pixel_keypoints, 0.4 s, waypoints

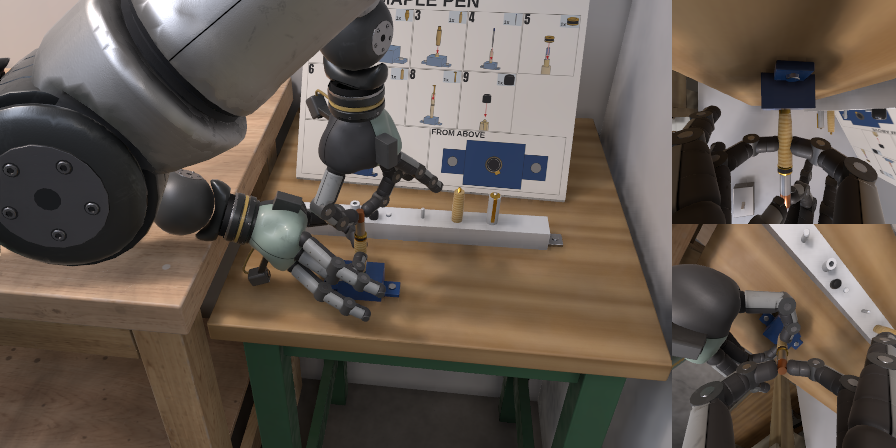R 30 -8 778, 5 78 62, 79 -42 45, 7, tips 0 -15 129, 23 98 133, 0 10 131, -23 102 129. L 37 36 809, 94 27 21, 3 -68 73, 7, tips 0 14 129, 23 -77 145, 0 -11 130, -23 -77 145. Base. Camera 1405, -4 -79 -61

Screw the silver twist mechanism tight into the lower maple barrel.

R521361500516493505531487495t500507497i500492506m500492495r500490508 L437503501529533498529550505t500484491i500500500m500529473r500500500 B500500500
